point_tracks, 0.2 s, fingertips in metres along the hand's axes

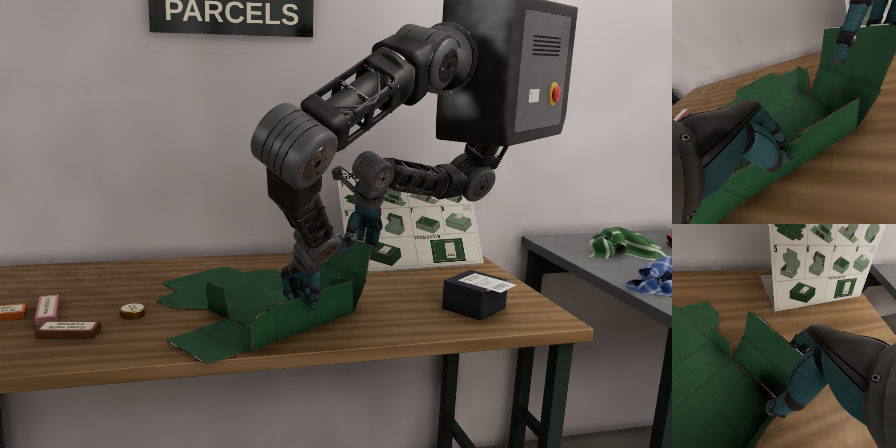R 34 67 1579, -40 92 5, 39 11 91, 75, tips 15 3 124, 21 94 125, 4 91 125, -13 91 121. L -60 174 1455, 15 90 41, 61 24 -75, 0, tips 17 -39 123, 21 -51 126, 5 -50 124, -12 -47 120. Base. Camera 597, 3 -97 -25
0: (369.0, 204.8, 1.572)
1: (341.6, 249.2, 1.535)
2: (356.1, 252.2, 1.622)
3 thumb: (0.015, 0.003, 0.124)
4 index: (0.021, 0.094, 0.125)
5 middle: (0.004, 0.091, 0.125)
6 ring: (-0.013, 0.091, 0.121)
10: (298.7, 253.9, 1.406)
11: (310.5, 303.2, 1.448)
12: (305.3, 300.2, 1.463)
13 thumb: (0.017, -0.039, 0.123)
14 index: (0.021, -0.051, 0.126)
15 middle: (0.005, -0.050, 0.124)
16 ring: (-0.012, -0.047, 0.120)
base: (0.000, 0.000, 0.000)

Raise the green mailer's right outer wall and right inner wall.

0: (360.9, 210.3, 1.554)
1: (332.9, 255.4, 1.517)
2: (348.5, 257.8, 1.607)
3 thumb: (0.015, 0.000, 0.124)
4 index: (0.021, 0.094, 0.126)
5 middle: (0.004, 0.094, 0.125)
6 ring: (-0.013, 0.094, 0.121)
10: (298.8, 256.5, 1.407)
11: (310.6, 305.8, 1.449)
12: (305.3, 302.8, 1.464)
13 thumb: (0.020, -0.074, 0.104)
14 index: (0.018, -0.028, 0.113)
15 middle: (0.005, -0.041, 0.119)
16 ring: (-0.012, -0.045, 0.119)
